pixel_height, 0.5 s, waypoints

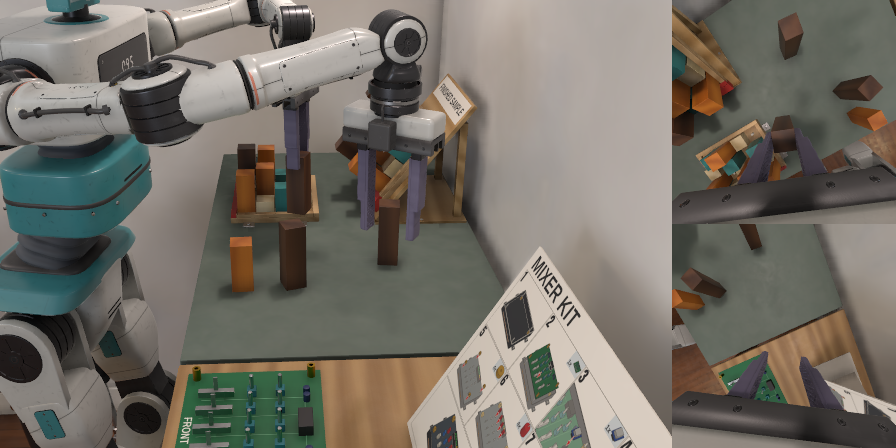R 78 446 972, 0 100 0, 87 0 -49, 58. L -71 506 1407, 1 100 -1, -32 -1 -95, 37. Camera 675, 0 42 91, 100 -1 0

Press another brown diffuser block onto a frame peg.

R389223229500500500500 L301128195501455500490
